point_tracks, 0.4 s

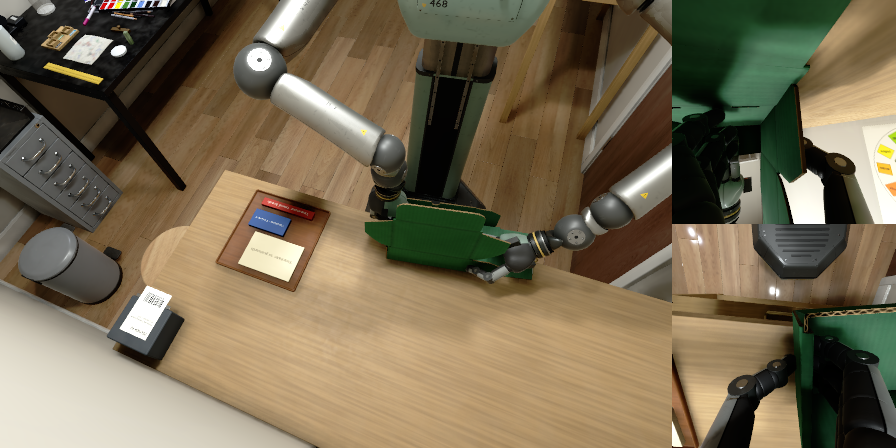R 133 -6 1032, 9 47 88, 97 15 -18, 4, tips 0 7 141, 23 29 146, 0 28 146, -23 28 146. L 325 106 947, -78 38 49, 1 80 -60, 47, tips 0 3 138, 23 -70 140, 0 -62 147, -23 -62 147. Base. Camera 1774, -9 -47 -88
0: (386.5, 196.8, 0.927)
1: (380.7, 220.1, 1.035)
2: (389.8, 221.4, 1.030)
3: (0.000, 0.007, 0.141)
4: (0.023, 0.029, 0.146)
5: (0.000, 0.028, 0.146)
6: (-0.023, 0.028, 0.146)
10: (519.4, 249.7, 0.888)
11: (472.1, 279.0, 0.927)
12: (466.2, 255.0, 0.968)
13: (0.000, 0.003, 0.138)
14: (0.023, -0.070, 0.140)
15: (0.000, -0.062, 0.147)
16: (-0.023, -0.062, 0.147)
base: (0.000, 0.000, 0.000)

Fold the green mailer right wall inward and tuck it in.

0: (386.4, 198.4, 0.931)
1: (376.7, 220.7, 1.041)
2: (392.7, 223.1, 1.034)
3: (0.000, -0.001, 0.139)
4: (0.023, 0.039, 0.146)
5: (0.000, 0.038, 0.146)
6: (-0.023, 0.039, 0.147)
10: (518.7, 249.9, 0.898)
11: (472.3, 279.3, 0.936)
12: (466.6, 256.5, 0.977)
13: (0.000, 0.001, 0.137)
14: (0.023, -0.070, 0.141)
